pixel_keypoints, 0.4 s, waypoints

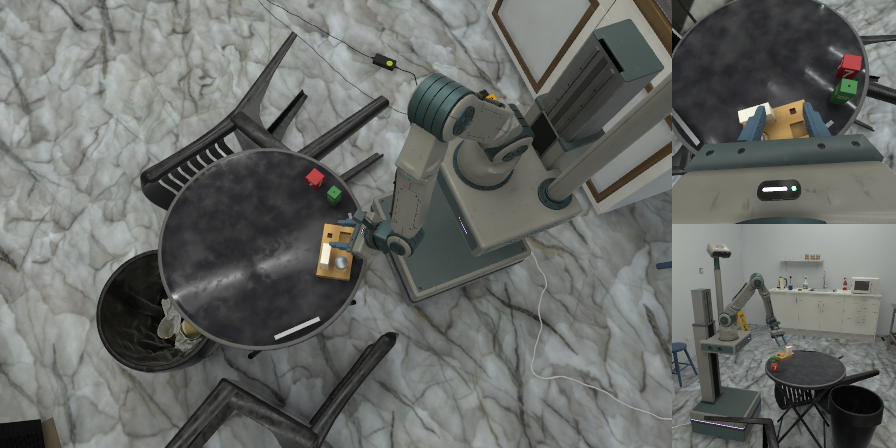R 8 26 1287, -68 -2 73, 36 -88 31, 53. Base. Camera 2058, 1 -32 -95

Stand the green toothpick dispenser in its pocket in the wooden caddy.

R525454537494465549511436545 B500500500
